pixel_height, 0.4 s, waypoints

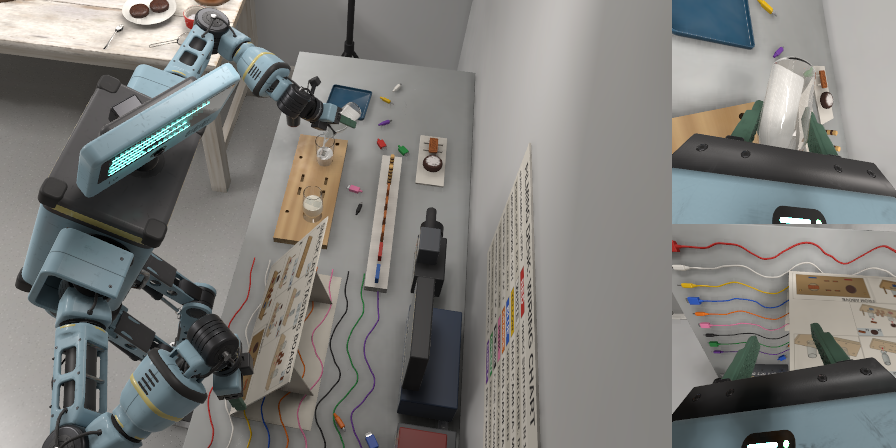R -163 1257 517, 13 99 0, -11 1 99, 72. L 58 1371 1380, 69 67 27, 69 -50 -53, 56. Base. Camera 1492, 2 80 59, 100 -2 0

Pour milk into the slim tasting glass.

R239385235 L343122122500500500491 B500500500
